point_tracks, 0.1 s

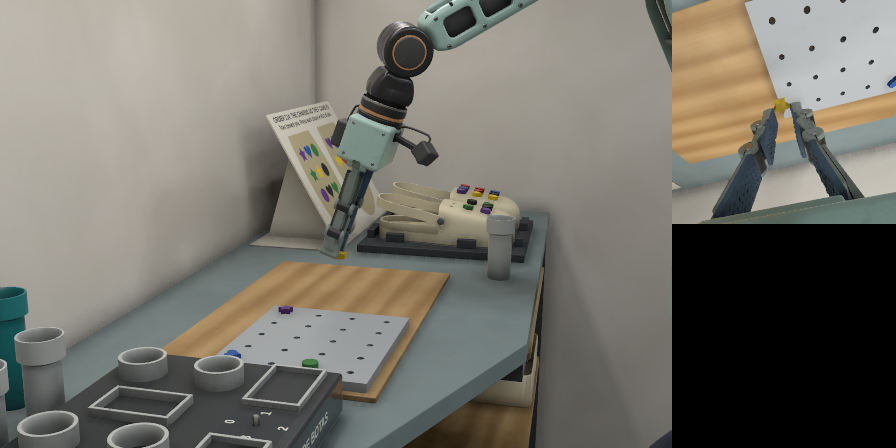R 0 23 1164, -32 90 29, -28 20 -94, 20. Base. Camera 401, 0 -98 -21
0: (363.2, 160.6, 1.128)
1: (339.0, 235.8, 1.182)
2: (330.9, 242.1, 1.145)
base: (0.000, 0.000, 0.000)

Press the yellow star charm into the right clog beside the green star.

0: (381.5, 148.9, 1.171)
1: (356.2, 222.7, 1.220)
2: (350.9, 226.8, 1.193)
